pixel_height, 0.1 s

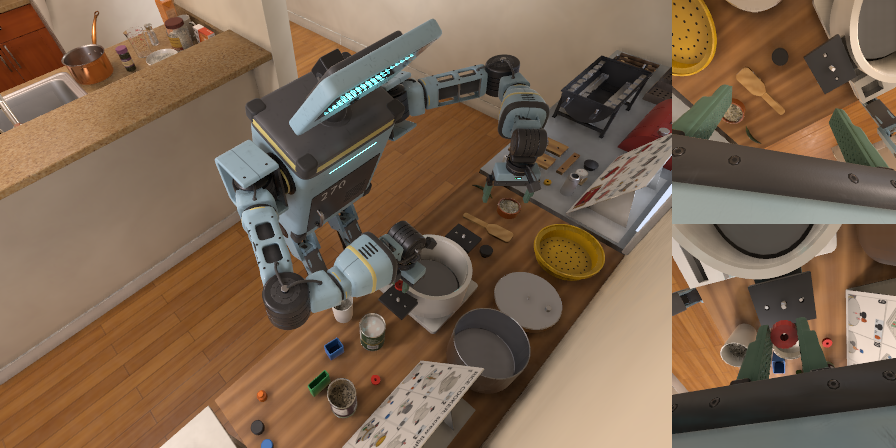R 111 973 541, 0 100 0, 69 0 -73, 27. L 436 899 772, 0 100 -1, -100 0 7, 105. Base. Camera 1209, -5 79 62, 100 7 0

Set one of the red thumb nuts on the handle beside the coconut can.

R399285225500500500473 L505197310 B500500500
